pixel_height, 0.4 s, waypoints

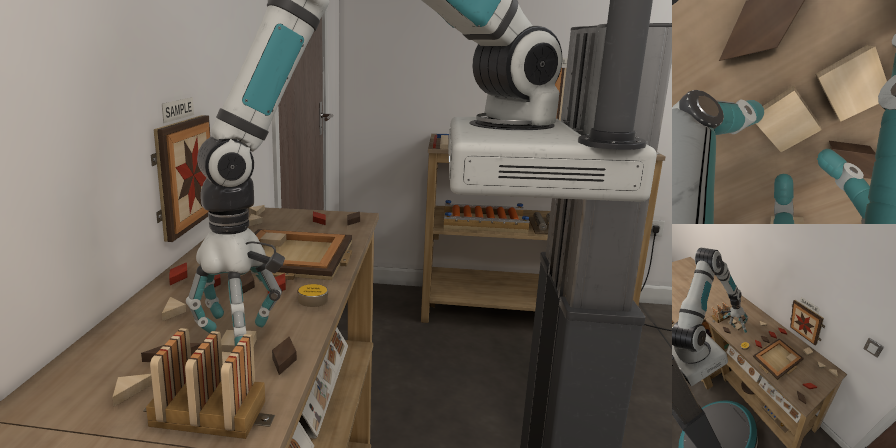R -161 417 838, 0 100 1, -100 0 7, 64, tips 0 -40 147, 113 -37 129, 23 32 147, -24 32 146, -111 -36 131. Base. Camera 465, 0 30 95, 100 0 0

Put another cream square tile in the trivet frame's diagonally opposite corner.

R233319047499502500499t500500500i500500500m500500500r500500500l498500498 B500500500
